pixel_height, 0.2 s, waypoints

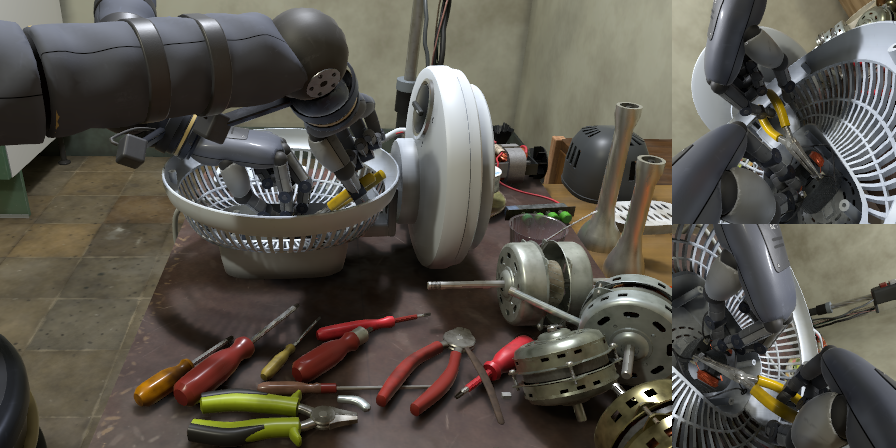R 30 293 662, 42 90 11, -14 -6 99, 8, tips 15 30 125, 16 63 125, 7 44 74, -10 40 66, -22 39 60. L -54 346 697, 39 92 6, -92 39 -1, 0, tips 14 -40 122, 23 -48 125, 6 -57 125, -10 -41 60, -22 -40 54. Camera 396, 1 45 89, 100 -2 0

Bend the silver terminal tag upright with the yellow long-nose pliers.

R356189103496507500499t500500499i500500500m500500499l500500500 L283227036500500502500t502498500i500502499m500506499r500500500l500500500
